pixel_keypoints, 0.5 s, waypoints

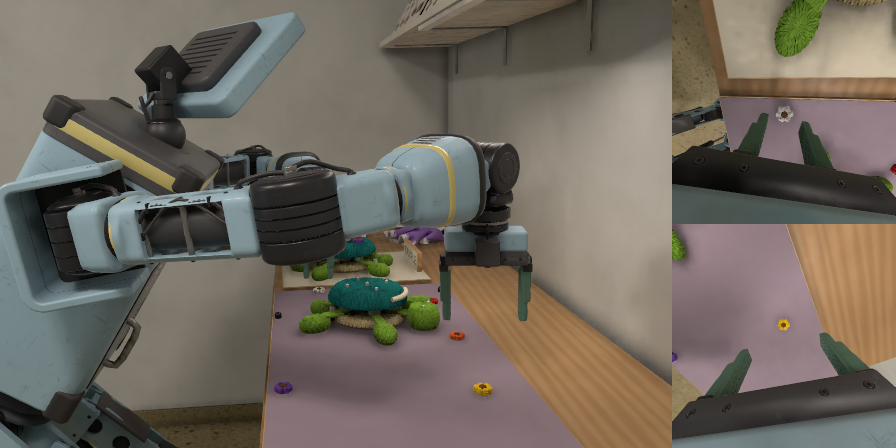R 214 125 895, 4 98 19, 99 -1 -14, 96. L -40 111 1412, 3 98 19, 99 0 -14, 44. Base. Camera 440, -3 -98 -19

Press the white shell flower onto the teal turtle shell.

R647507500606627500687627500 L481508503496584502469584503
